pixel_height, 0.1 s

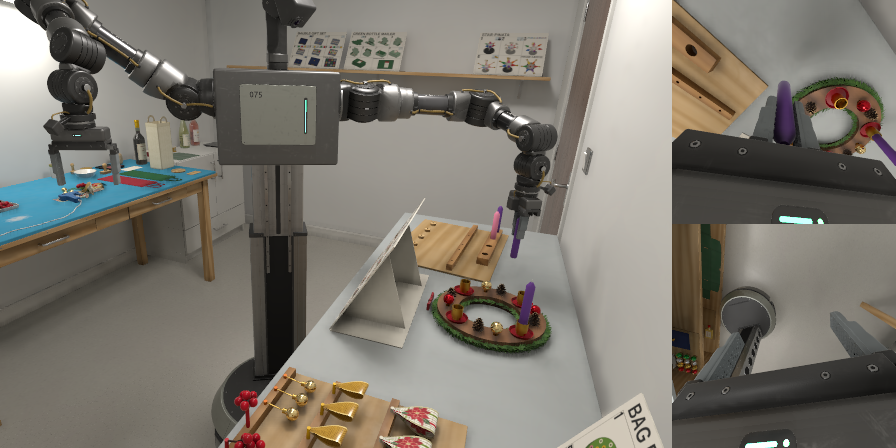R -572 270 974, 0 100 0, -99 0 -16, 110. L 564 456 1192, 0 100 0, 7 0 -100, 20. Base. Camera 645, 1 35 94, 100 -3 0

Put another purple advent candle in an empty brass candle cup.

R088179375 L522239189499496499480 B500500500
